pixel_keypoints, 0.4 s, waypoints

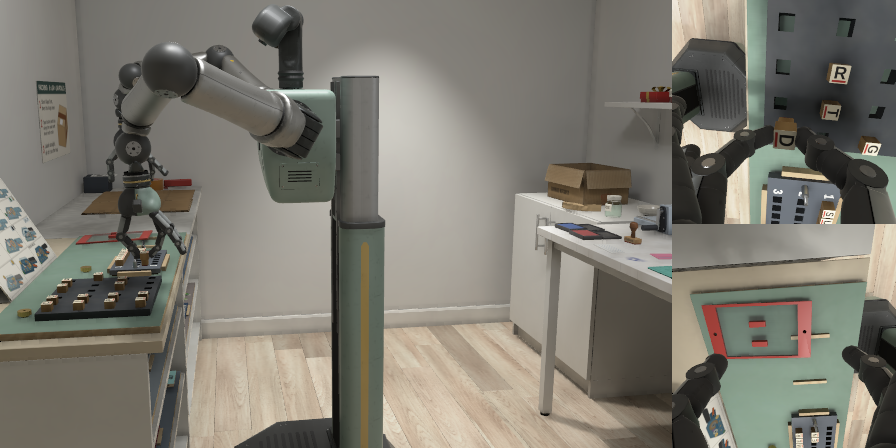R -629 -146 2120, 1 98 19, 99 -4 16, 100, tips 0 -59 145, 23 101 130, 0 58 147, -23 102 129. L -432 61 1557, 6 98 19, -99 8 -15, 13, tips 0 17 145, 23 -85 142, 0 -14 146, -23 -82 143. Base. Camera 454, 0 -98 -19

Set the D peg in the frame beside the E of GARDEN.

R294370500277429501314427499t500499501i500501499m500500500r500500500 L300451559302525559311524557t500484494i500504502m500523488r500504502 B500499500
